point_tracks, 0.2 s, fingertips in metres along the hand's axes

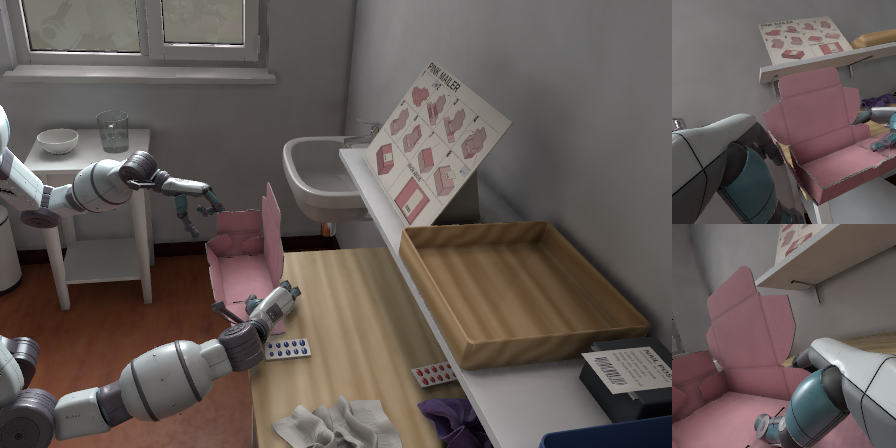R -176 193 1502, -26 2 97, 83 -50 23, 54, tips 42 27 151, 29 103 155, 6 98 154. L -362 3 1658, 40 90 18, -92 40 5, 45, tips 21 -13 154, 22 -103 155, 8 -54 93. Base. Camera 1746, 8 -85 -51
0: (274.2, 303.5, 1.386)
1: (254.6, 305.6, 1.494)
2: (279.1, 290.5, 1.511)
3 thumb: (0.042, 0.027, 0.151)
4 index: (0.029, 0.103, 0.155)
5 middle: (0.006, 0.098, 0.154)
10: (188.8, 185.9, 1.636)
11: (197.3, 228.8, 1.659)
12: (218.1, 219.6, 1.656)
13 thumb: (0.021, -0.013, 0.154)
14 index: (0.022, -0.103, 0.155)
15 middle: (0.008, -0.054, 0.093)
base: (0.000, 0.000, 0.000)

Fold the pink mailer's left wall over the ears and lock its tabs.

0: (272.5, 306.5, 1.399)
1: (253.0, 310.1, 1.506)
2: (279.5, 293.2, 1.524)
3 thumb: (0.021, 0.016, 0.153)
4 index: (0.030, 0.095, 0.155)
10: (183.2, 196.1, 1.627)
11: (201.8, 236.6, 1.645)
12: (219.9, 222.3, 1.642)
14 index: (0.021, -0.103, 0.155)
